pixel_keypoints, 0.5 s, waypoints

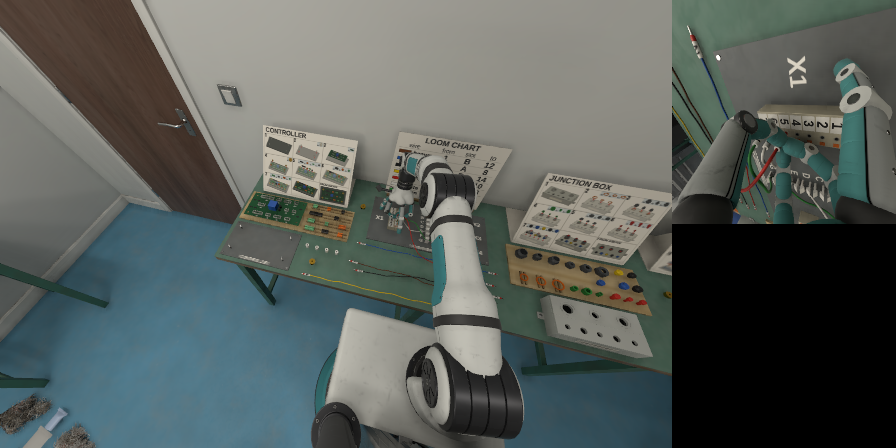R 259 -26 1054, -7 81 58, 97 -8 24, 1, tips 0 -8 132, 89 -29 145, 4 4 130, -7 9 133, -89 -29 145. Base. Camera 1760, 0 -55 -83

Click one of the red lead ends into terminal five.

R565452498557489500560489497t500500500i501500500m500500500r500500500l500500500 B500500500
